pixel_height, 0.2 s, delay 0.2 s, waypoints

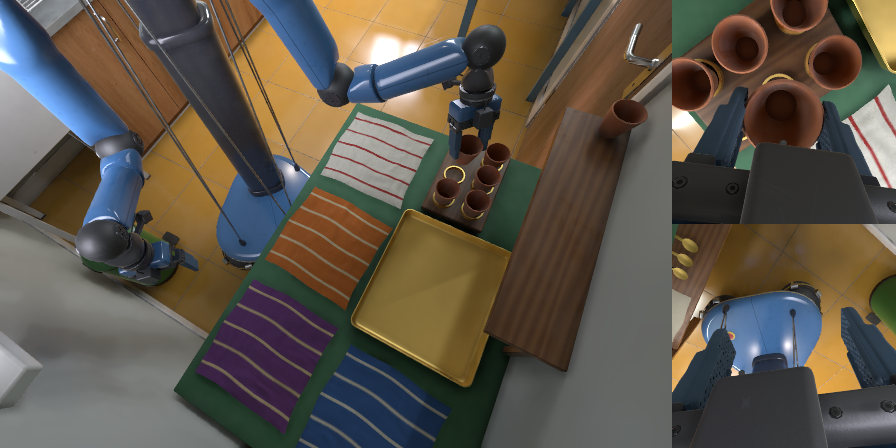R -452 715 182, 0 100 0, -96 0 -27, 94. L 266 647 450, 11 94 -33, -96 1 -29, 61. Base. Camera 796, -7 92 38, 100 8 0

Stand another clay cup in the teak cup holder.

R172270082 L463153124497500499495 B500500499
